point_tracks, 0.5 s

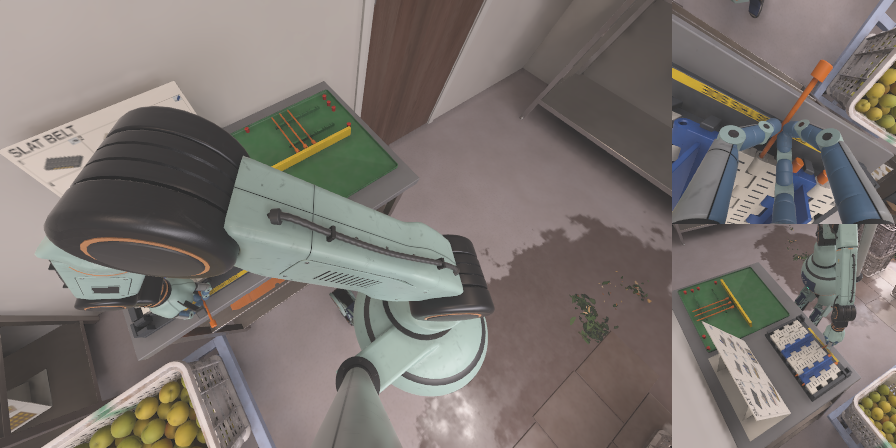R -369 205 606, 3 41 91, -81 55 -22, 2, tips 0 -12 147, 6 4 146, -6 4 146. Base. Head -34 68. Camera 1481, 0 -38 -92
0: (167.1, 293.5, 0.497)
1: (202.4, 296.3, 0.609)
2: (194.8, 301.3, 0.604)
3: (0.000, -0.012, 0.147)
4: (0.006, 0.004, 0.146)
5: (-0.006, 0.004, 0.146)
base: (0.000, 0.000, 0.000)
head: (-0.588, 1.181)

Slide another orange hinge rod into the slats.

0: (163.2, 306.4, 0.466)
1: (204.3, 303.2, 0.582)
2: (189.5, 315.5, 0.571)
3: (0.000, -0.019, 0.146)
4: (0.017, 0.010, 0.146)
5: (-0.017, 0.010, 0.146)
head: (-0.586, 1.180)
